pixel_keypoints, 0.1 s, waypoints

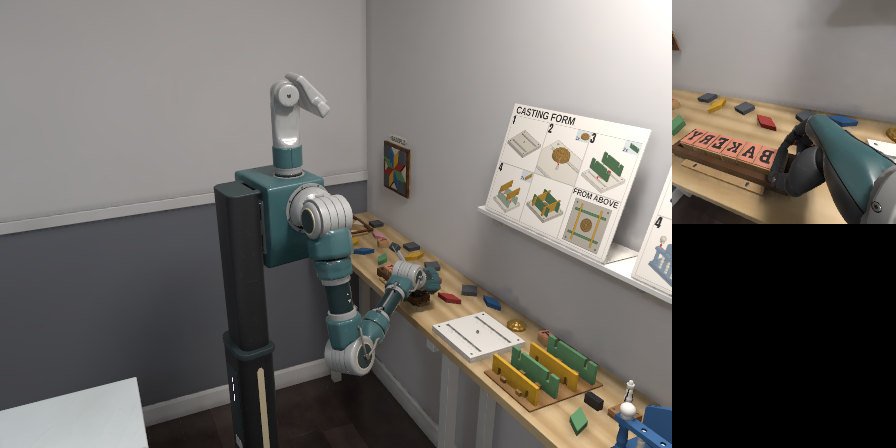R 265 200 1784, -12 51 85, 91 -29 31, 23, tips 16 19 124, 15 69 125, 6 45 62, -10 43 56, -22 42 51. Base. Camera 882, -2 -93 -36

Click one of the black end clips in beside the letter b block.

R594568503578596502585593500t500512498i501489498m500500500r500500500l501500500 B500500500
